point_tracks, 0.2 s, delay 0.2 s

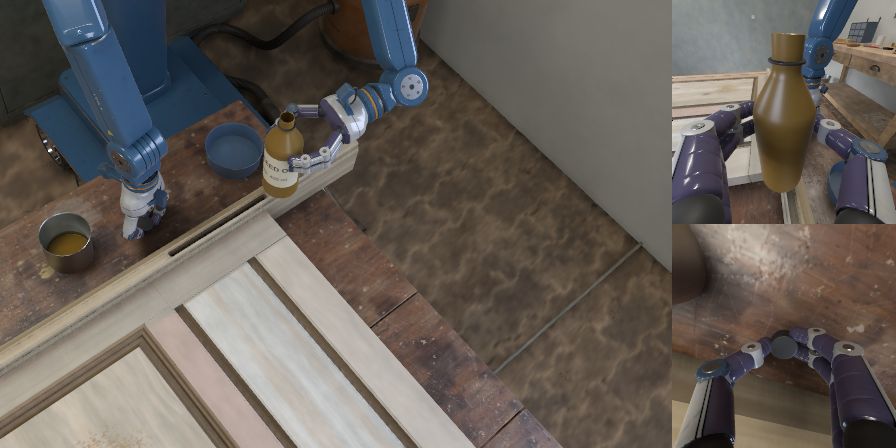R -348 -1 1457, -16 50 85, 40 -76 52, 18, tips 0 -20 144, 12 14 145, -12 16 146. L -84 -130 1343, -86 47 -22, -51 -75 42, 55, tips 0 36 145, 12 -36 146, -12 -35 146. Camera 1315, 15 -50 -85
0: (140.3, 187.2, 1.355)
1: (138.2, 230.5, 1.448)
2: (149.1, 214.8, 1.467)
3: (0.000, -0.020, 0.144)
4: (0.012, 0.014, 0.145)
5: (-0.012, 0.016, 0.146)
10: (346.2, 114.0, 1.369)
11: (274.4, 129.7, 1.359)
12: (296.2, 161.3, 1.328)
13: (0.000, 0.036, 0.145)
14: (0.012, -0.036, 0.146)
15: (-0.012, -0.035, 0.146)

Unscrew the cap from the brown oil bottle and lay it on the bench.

0: (140.3, 187.8, 1.357)
1: (137.7, 232.2, 1.448)
2: (149.9, 214.7, 1.470)
3: (0.000, -0.023, 0.144)
4: (0.012, 0.017, 0.146)
5: (-0.012, 0.020, 0.146)
10: (346.0, 113.8, 1.369)
11: (276.2, 132.5, 1.355)
12: (293.8, 157.9, 1.330)
13: (0.000, -0.002, 0.130)
14: (0.012, -0.004, 0.137)
15: (-0.012, -0.004, 0.137)
